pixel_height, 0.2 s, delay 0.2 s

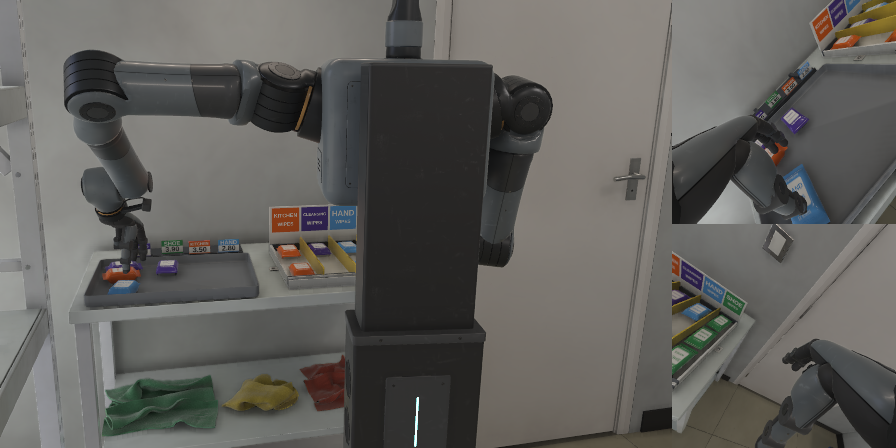R 391 259 1530, 0 100 0, -10 0 99, 96, tips 17 -13 122, 29 106 123, 6 107 125, -18 107 121. L -457 430 1367, 0 100 0, 1 0 -100, 73, tips 17 -2 124, 28 -91 125, 6 -91 125, -13 -40 66. Base. Camera 511, 0 24 97, 100 -2 0

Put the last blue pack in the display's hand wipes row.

R491179252 L122267066499501501501t500500500i501500500m500499500r500500500 B500500500
